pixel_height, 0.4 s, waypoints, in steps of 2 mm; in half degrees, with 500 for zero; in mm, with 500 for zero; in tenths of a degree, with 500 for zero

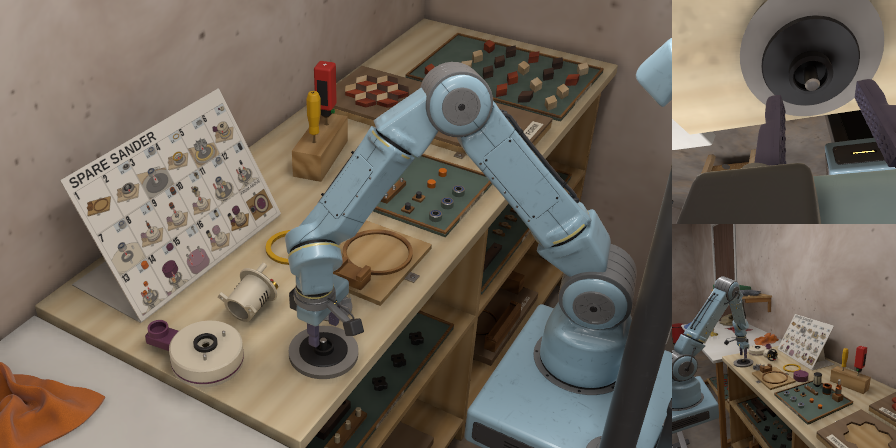R -45 1069 1113, 0 100 0, 54 0 84, 52. Base. Camera 1948, -1 60 80, 100 1 0

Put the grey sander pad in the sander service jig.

R316348423500500500500
